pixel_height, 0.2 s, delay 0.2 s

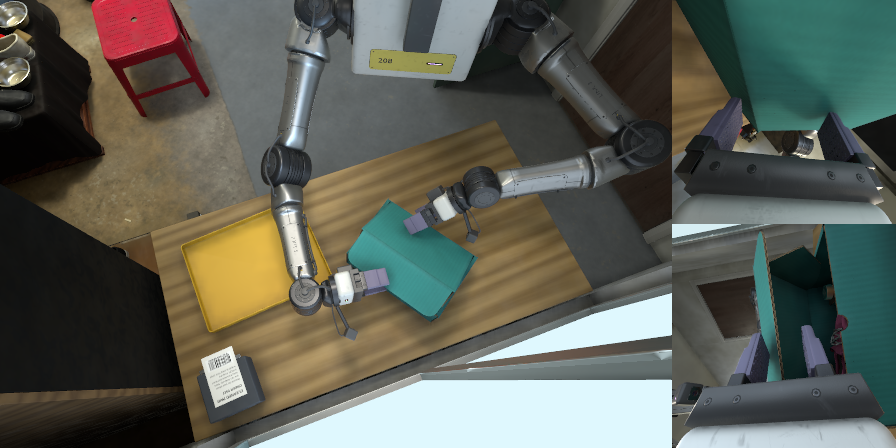R 87 948 213, 97 4 22, -3 100 -5, 43. L 187 990 375, -76 62 -22, -42 -72 -55, 94. Base. Camera 1111, -1 94 35, 100 2 0

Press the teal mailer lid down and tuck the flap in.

R382277144478501517533 L416219116501500499499 B500500500
